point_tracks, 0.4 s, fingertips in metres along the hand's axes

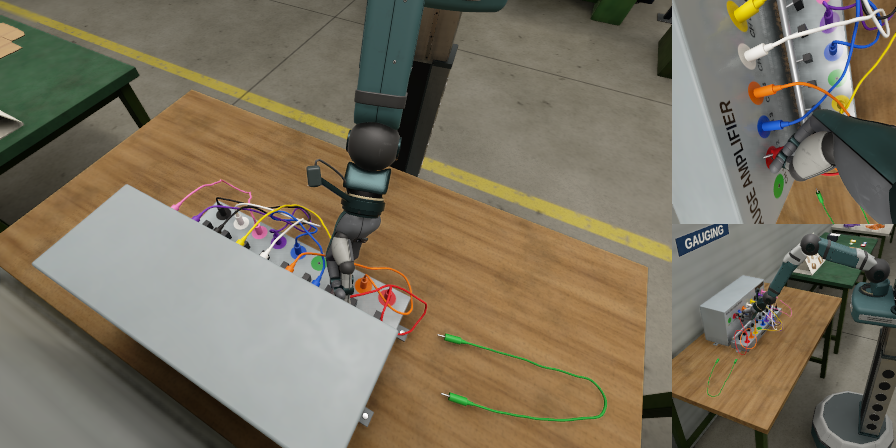R 8 117 475, -1 91 -42, -25 40 88, 0, tips 8 52 118, 22 28 111, 6 46 64. Camera 1447, -1 -55 -83
0: (341.0, 228.0, 0.525)
1: (342.3, 301.3, 0.466)
2: (338.7, 303.8, 0.484)
3 thumb: (0.008, 0.052, 0.118)
4 index: (0.022, 0.028, 0.111)
5 middle: (0.006, 0.046, 0.064)

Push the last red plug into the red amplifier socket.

0: (340.7, 229.0, 0.524)
1: (341.8, 302.6, 0.465)
2: (338.2, 305.1, 0.482)
3 thumb: (0.017, 0.055, 0.117)
4 index: (0.019, 0.039, 0.119)
5 middle: (0.006, 0.045, 0.069)
